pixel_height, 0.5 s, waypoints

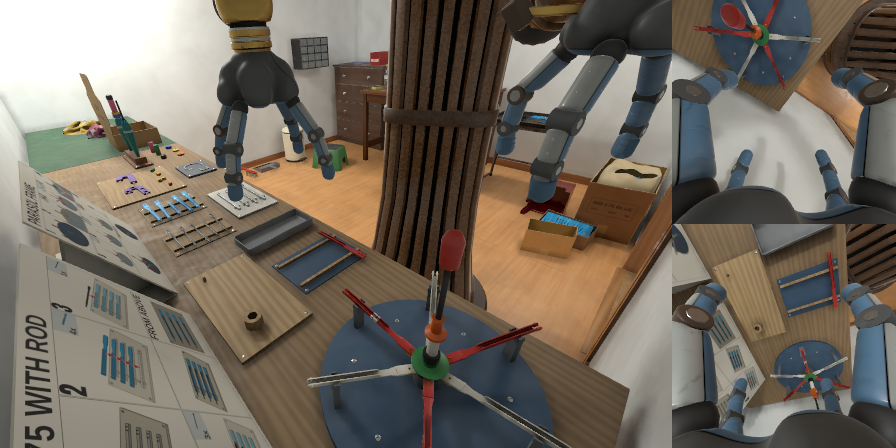R -126 192 521, 0 100 1, 94 0 -34, 195, tips 0 -110 179, 109 0 179, 0 109 179, -109 0 179. L 276 132 322, 0 100 0, -54 0 84, 169, tips 0 95 179, 93 0 179, 0 -93 179, -93 0 179. Base. Camera 484, -2 53 85, 100 5 0

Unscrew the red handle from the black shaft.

R323211199499493500500t500500500i500500500m500500500r500500500 L554172346501620500466t500486500i479500500m500522500r522500500 B500500500
